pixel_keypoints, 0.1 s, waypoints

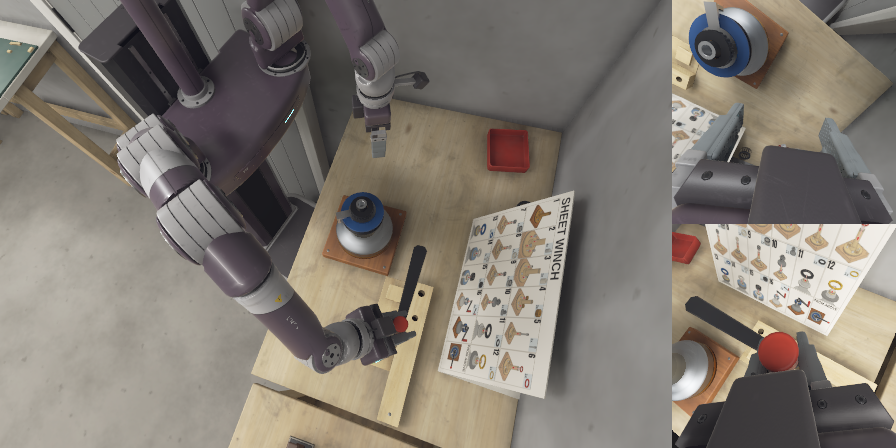R 134 203 767, 73 2 68, 33 86 -39, 31. L 89 -202 845, 11 35 93, -6 -93 36, 94. Base. Camera 1033, -11 -37 -92

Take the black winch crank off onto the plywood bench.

R536691568573663550576677567 L530373518541387510521450520 B500500500
